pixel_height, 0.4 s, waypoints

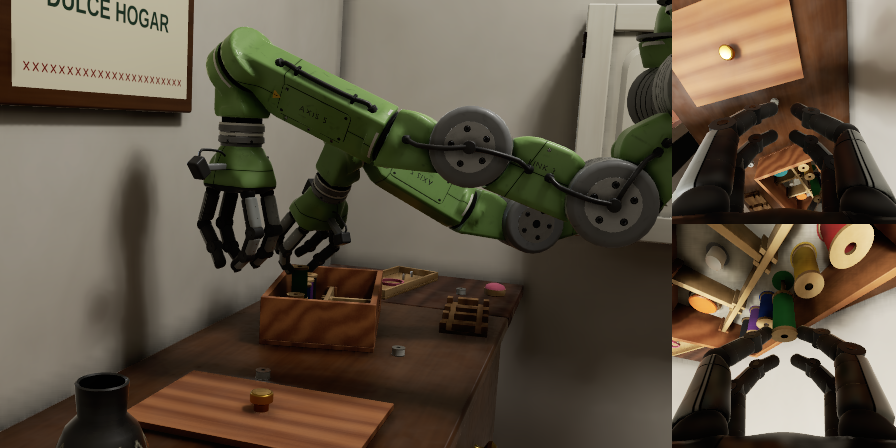R -54 241 1291, -32 82 48, -83 0 -56, 24, tips 19 -19 146, 18 21 147, -18 15 145, -18 -13 145. L -121 191 1004, 0 100 0, -82 0 58, 13, tips 18 14 146, 18 -15 146, -18 -15 146, -18 14 147. Base. Camera 359, 1 14 99, 100 -5 0

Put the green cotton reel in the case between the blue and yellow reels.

R296274090500500500486t500504499i500494498m500500500r500500500 L237257169500500500499t500499500i500500500m500500500r500500500 B500500500
